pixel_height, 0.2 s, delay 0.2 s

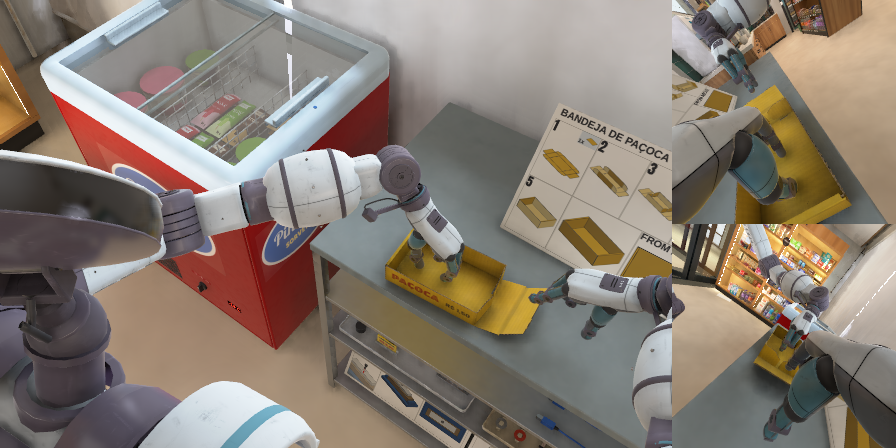R 386 1043 603, -22 96 16, -80 -27 54, 64, tips 22 1 156, 22 115 157, 8 54 93. L 161 1100 751, -1 100 0, -82 -1 57, 24, tips 22 -26 153, 23 -86 154, 9 -55 91. Base. Camera 1122, -3 78 62, 100 4 0

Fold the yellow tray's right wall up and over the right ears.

R564315076502500503491t500508498i500492498m500500499 L432271013499500500501t500499500i499497501m500500500 B500500500
